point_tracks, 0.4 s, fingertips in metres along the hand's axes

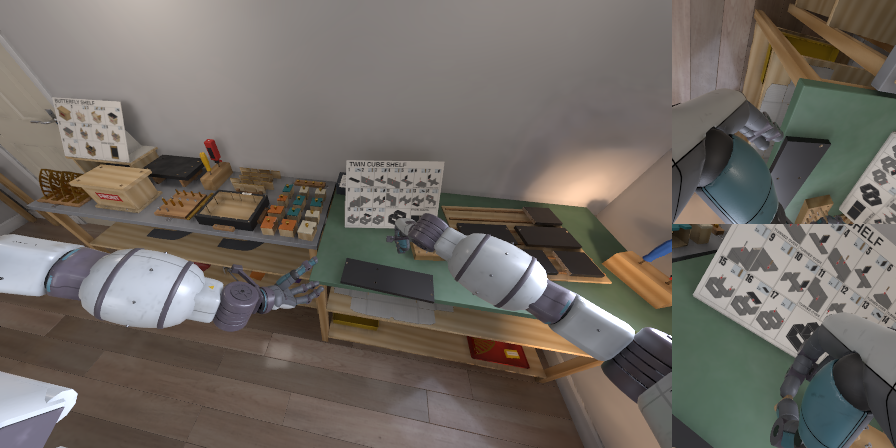R 240 81 857, 1 66 75, 6 -75 66, 0, tips 24 46 132, 28 69 135, 8 56 79. L -67 161 703, 79 -44 43, 0 -71 -70, 119, tips 22 13 152, 30 -129 154, 5 -130 154. Base. Camera 754, 0 -71 -71
0: (404.8, 223.7, 0.767)
1: (398.0, 246.4, 0.851)
2: (397.3, 242.1, 0.864)
3 thumb: (0.024, 0.046, 0.132)
4 index: (0.028, 0.069, 0.135)
5 middle: (0.008, 0.056, 0.079)
10: (279.3, 296.4, 0.651)
11: (311.9, 261.3, 0.654)
12: (315.0, 285.7, 0.752)
13 thumb: (0.022, 0.013, 0.152)
14 index: (0.030, -0.129, 0.154)
15 middle: (0.005, -0.130, 0.154)
base: (0.000, 0.000, 0.000)

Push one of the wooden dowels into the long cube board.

0: (395.4, 231.4, 0.755)
1: (389.2, 253.4, 0.839)
2: (387.2, 249.0, 0.852)
3 thumb: (0.025, 0.051, 0.130)
4 index: (0.029, 0.064, 0.133)
10: (279.3, 296.3, 0.650)
11: (311.9, 261.1, 0.654)
12: (315.0, 285.5, 0.752)
13 thumb: (0.022, 0.014, 0.152)
15 middle: (0.006, -0.130, 0.155)
